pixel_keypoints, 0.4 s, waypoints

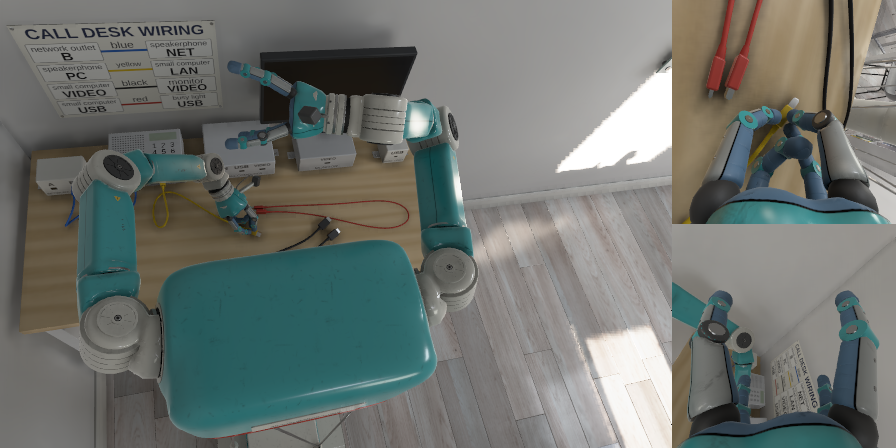R -142 -177 701, -100 -9 -4, 6 -87 49, 126, tips 0 -73 123, 72 0 123, 0 72 123, -72 0 123. L -237 11 1278, 38 69 62, 89 -10 -44, 0, tips 0 14 123, 13 0 123, 0 17 79, -8 0 123. Base. Camera 1196, 15 -44 -89

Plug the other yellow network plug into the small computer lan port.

R484333500 L395447518417502503411504502t500500500i500500501m500500500r503500499 B500500500
